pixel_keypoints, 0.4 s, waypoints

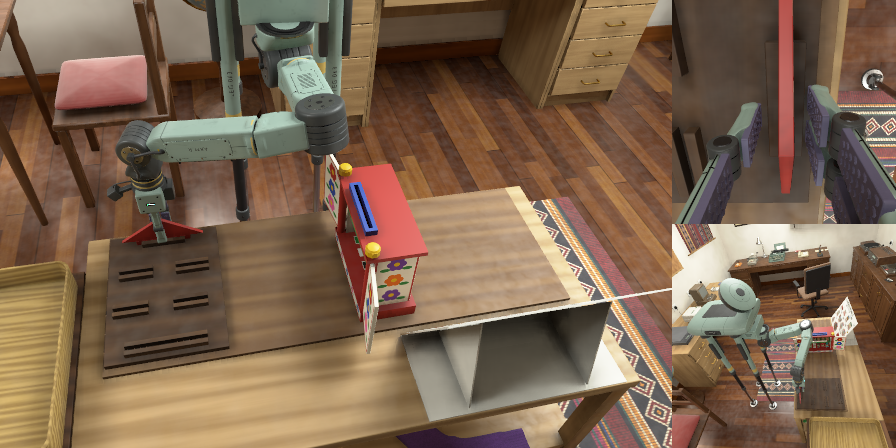R -394 11 1296, -4 68 74, -21 -73 66, 32. Base. Camera 1782, 5 -68 -74

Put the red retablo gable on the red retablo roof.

R316452504326521503325496503 B500500500
